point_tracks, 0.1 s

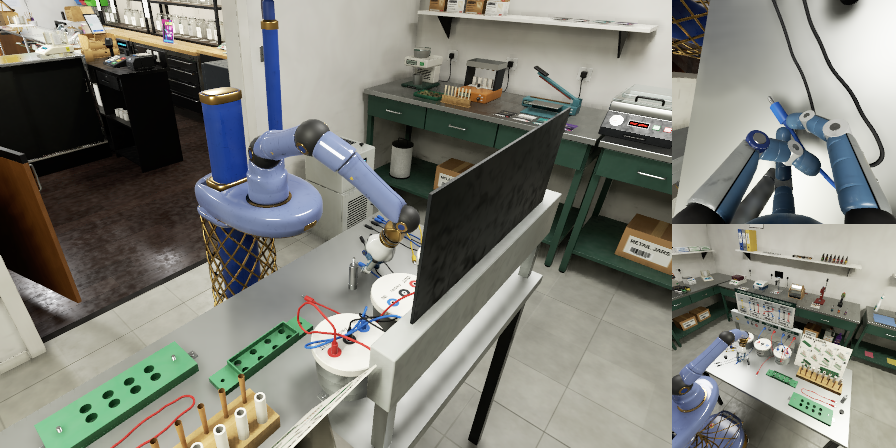R 92 127 1294, -37 55 75, 61 75 -25, 19, tips 0 28 102, 10 6 144, -10 5 144. Base. Camera 794, 2 -86 -51
0: (382.4, 243.9, 1.204)
1: (360.8, 259.1, 1.299)
2: (368.7, 268.8, 1.289)
3: (0.000, 0.028, 0.102)
4: (0.010, 0.006, 0.144)
5: (-0.010, 0.005, 0.144)
base: (0.000, 0.000, 0.000)

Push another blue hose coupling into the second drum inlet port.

0: (386.4, 249.2, 1.200)
1: (361.2, 258.6, 1.295)
2: (367.9, 268.9, 1.291)
5: (-0.009, 0.005, 0.144)
